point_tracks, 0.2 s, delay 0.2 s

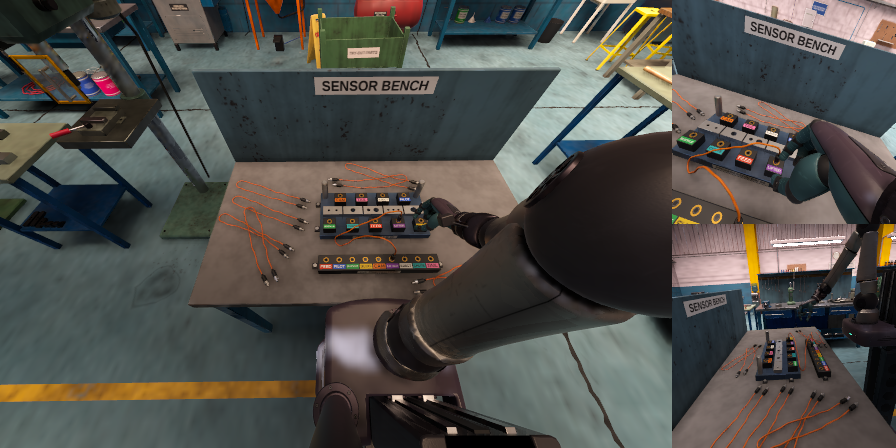R 238 -8 658, -40 35 85, 7 -91 41, 11, tips 14 28 124, 15 65 125, 6 43 74, -10 40 66, -21 39 59. Base. Head 0 57. Camera 763, 0 -54 -84
0: (450.2, 202.7, 0.556)
1: (416.6, 224.9, 0.652)
2: (415.7, 215.4, 0.664)
3: (0.014, 0.028, 0.124)
4: (0.015, 0.065, 0.125)
5: (0.006, 0.043, 0.074)
6: (-0.010, 0.040, 0.066)
7: (-0.021, 0.039, 0.059)
base: (0.000, 0.000, 0.000)
head: (0.000, 1.000)

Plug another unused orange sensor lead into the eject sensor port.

0: (445.5, 165.7, 0.563)
1: (423.5, 191.3, 0.673)
2: (423.6, 182.1, 0.682)
3: (0.014, 0.029, 0.125)
7: (-0.021, 0.039, 0.058)
